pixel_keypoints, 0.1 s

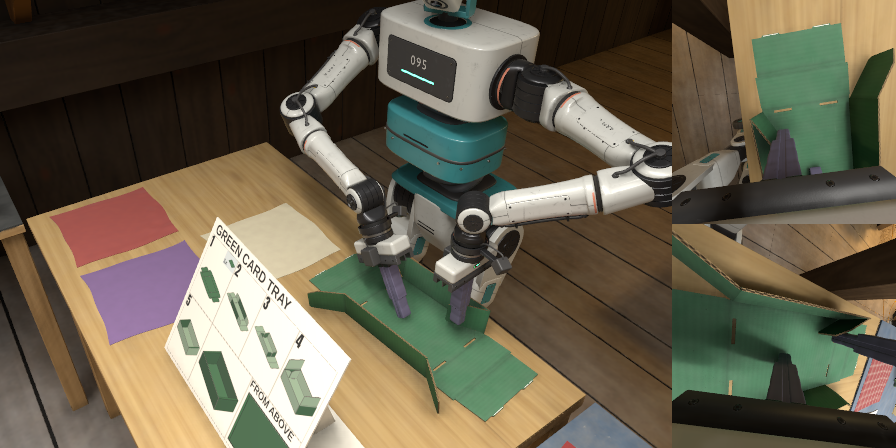R 142 184 1276, 32 93 20, 56 -2 -83, 0. L 247 187 1225, 1 80 59, -77 39 -51, 0. Base. Camera 920, 0 -81 -59

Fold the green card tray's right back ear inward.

R549557507562633511570634507 L628574491617644491624637491 B500500500
